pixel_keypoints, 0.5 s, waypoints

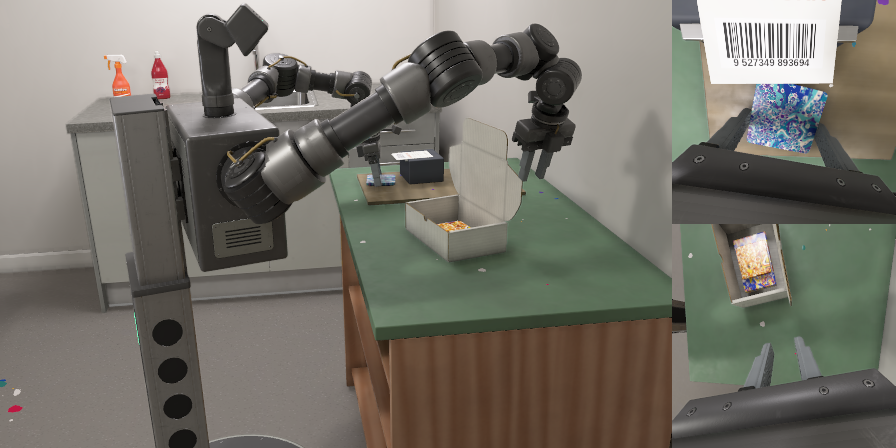R 407 -106 1445, -7 79 61, 94 -15 30, 30. L 129 -143 2140, 21 92 33, -7 36 -93, 87. Base. Camera 652, -4 -94 -35

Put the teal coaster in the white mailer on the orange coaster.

R708347500 L533366497540429499541416495 B500500500
